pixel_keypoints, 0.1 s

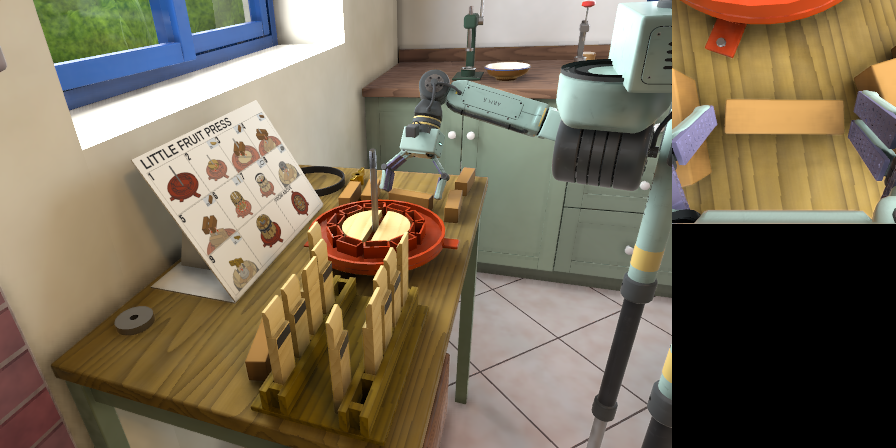R 170 -69 1082, -22 97 -2, -85 -18 50, 114. Base. Camera 1259, -7 -89 -46

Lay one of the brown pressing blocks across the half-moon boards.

R585380502592461512555452493
